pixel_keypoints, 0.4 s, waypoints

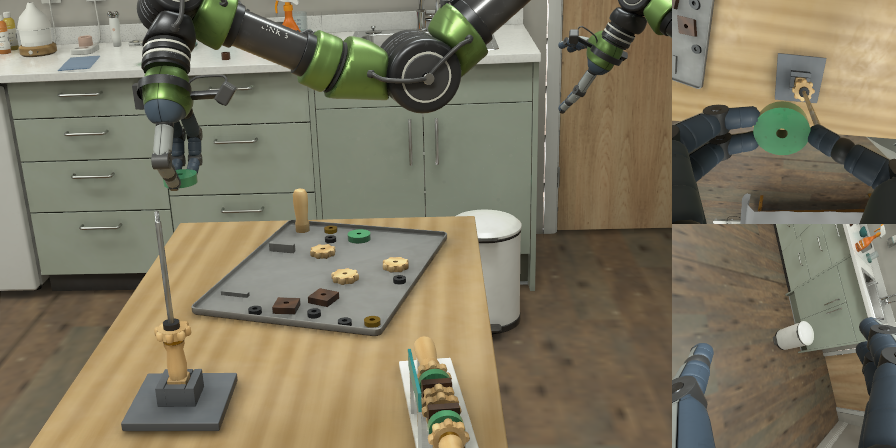R 481 -309 1978, -42 28 86, 15 -92 37, 126, tips 0 -75 146, 12 74 147, -12 74 147. L -201 -52 1222, 7 93 36, -8 36 -93, 37, tips 0 27 128, 12 -27 131, -12 -27 130. Base. Camera 675, -6 -93 -35

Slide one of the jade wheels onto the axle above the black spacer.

R766240500726323500730233500t500500500i500500500m500500500 L305322469313471475322454465t500494498i500504499m500505499 B500500500
